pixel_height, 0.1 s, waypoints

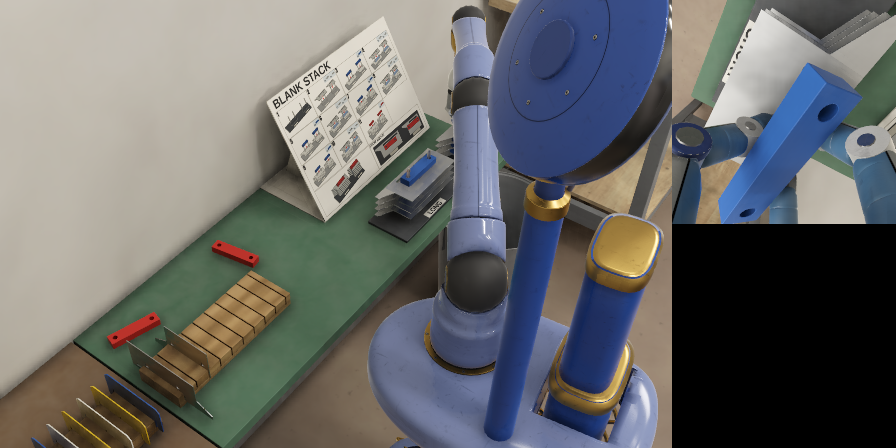R 291 1276 1658, 7 100 -2, -79 7 60, 3, tips 0 -12 145, 7 4 144, -8 4 143. Base. Camera 1379, -1 70 72, 100 1 0

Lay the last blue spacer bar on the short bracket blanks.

R465117103500500500518t500495501i508505502m491505503 B500500500
